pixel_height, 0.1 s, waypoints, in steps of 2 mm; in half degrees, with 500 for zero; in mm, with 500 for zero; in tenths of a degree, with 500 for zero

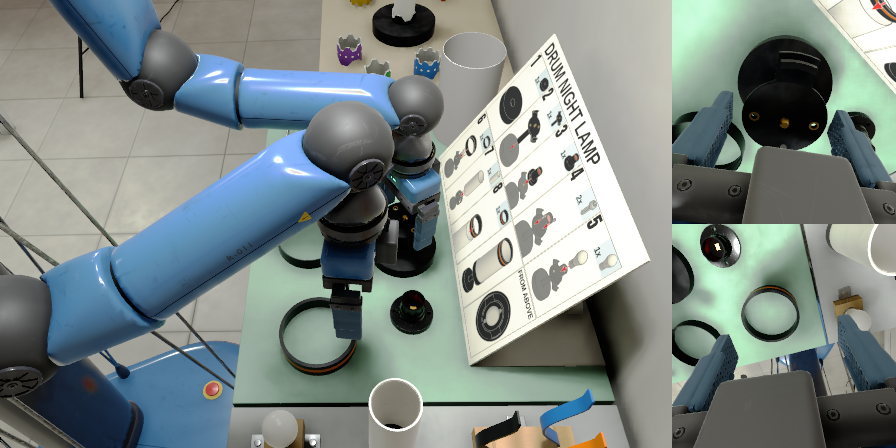R -5 540 333, 0 100 0, -13 0 -99, 94. L 75 670 539, 0 100 0, 50 0 -87, 89. Base. Camera 1554, -4 78 62, 100 5 0

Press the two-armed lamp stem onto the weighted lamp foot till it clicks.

R353288507 L403218442500499499500
